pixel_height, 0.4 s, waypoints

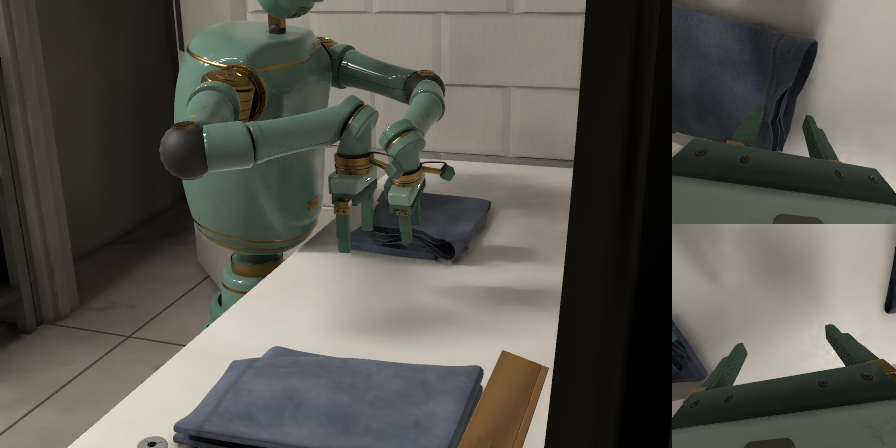R 16 551 1494, -1 100 0, -36 -1 -93, 110. L 135 632 1742, 10 96 25, -35 27 -90, 55. Base. Camera 700, -1 33 94, 100 4 0

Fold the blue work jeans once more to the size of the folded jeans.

R355234150 L408216098480500508500
